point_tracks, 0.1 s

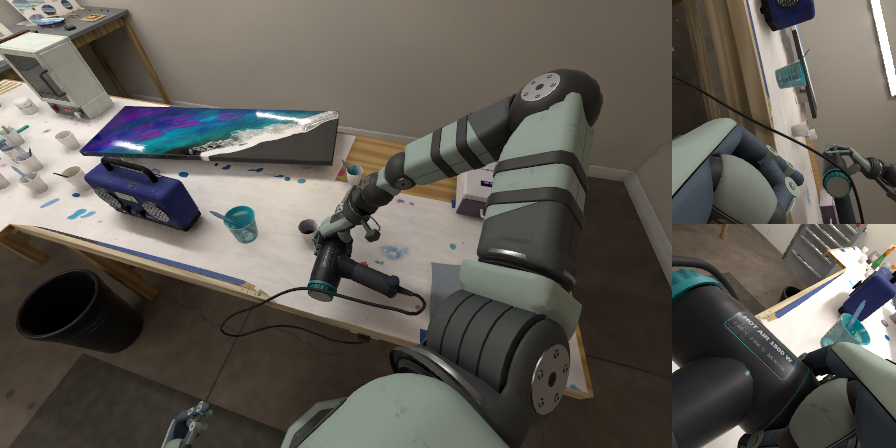R -4 67 684, 5 78 63, -98 -7 16, 59, tips 15 5 104, 19 82 106, 3 71 105, -12 67 104. L -236 337 507, 74 -67 -5, 31 39 -87, 0, tips 18 -37 68, 14 -40 105, 5 -37 62, -9 -34 55. Base. Head -38 52. Camera 1556, -2 -61 -79
0: (330.4, 211.1, 0.608)
1: (349.3, 252.0, 0.677)
2: (317.4, 249.2, 0.690)
3: (0.015, 0.005, 0.104)
4: (0.019, 0.082, 0.106)
5: (0.003, 0.071, 0.105)
6: (-0.012, 0.067, 0.104)
10: (158.0, 451.3, 0.512)
11: (204.4, 414.7, 0.498)
12: (205.4, 404.0, 0.515)
13: (0.018, -0.037, 0.068)
14: (0.014, -0.040, 0.105)
15: (0.005, -0.037, 0.062)
16: (-0.009, -0.034, 0.055)
base: (0.000, 0.000, 0.000)
head: (-0.666, 0.907)

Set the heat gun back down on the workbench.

0: (331.4, 221.9, 0.642)
1: (346.6, 259.5, 0.712)
2: (322.0, 257.2, 0.723)
3: (0.018, 0.056, 0.086)
4: (0.016, 0.058, 0.108)
5: (0.004, 0.059, 0.102)
6: (-0.011, 0.060, 0.103)
10: (157.3, 453.1, 0.511)
11: (204.3, 416.4, 0.497)
12: (205.3, 405.6, 0.514)
13: (0.018, -0.036, 0.068)
15: (0.005, -0.036, 0.062)
